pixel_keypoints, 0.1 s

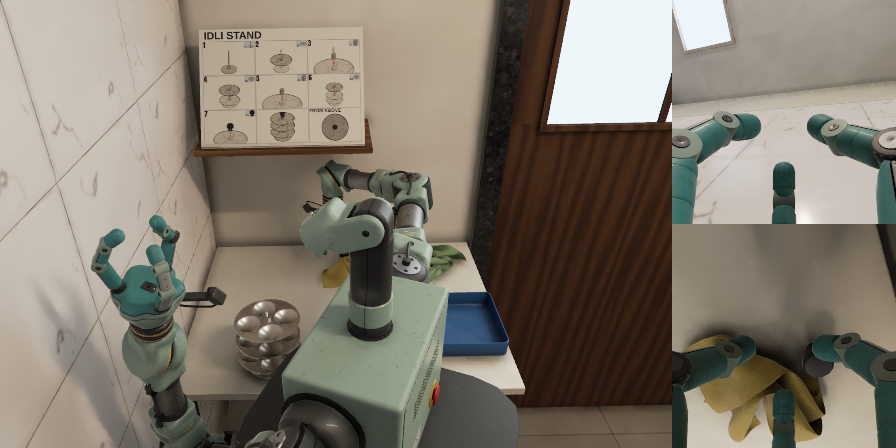R -6 71 1641, 2 86 50, 85 -28 45, 48, tips 0 -32 146, 28 16 147, -28 16 147. L -235 19 660, 17 -71 -68, 34 -61 72, 40, tips 0 28 146, 24 -14 147, -24 -14 146. Base. Camera 959, -2 -86 -51

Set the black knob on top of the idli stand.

R505478511498533512513524510t500500500i500500500m500500500 L315612500324498502293548497t500500501i500500500m500500500 B500500500
